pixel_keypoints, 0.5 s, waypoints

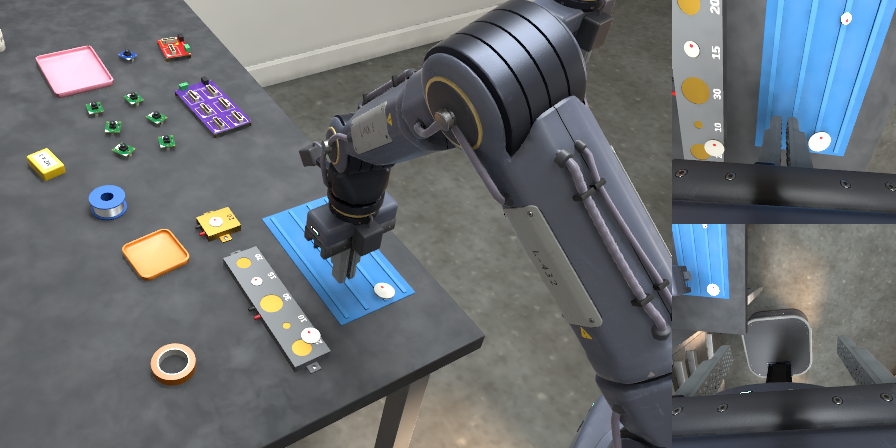R 255 -165 877, -8 72 69, 74 -42 52, 110. L 11 63 973, -9 70 71, 82 -35 45, 5. Camera 1544, 8 -71 -70

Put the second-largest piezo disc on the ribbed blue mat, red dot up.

R736162499673326499736274499 L485538431494621444460646430
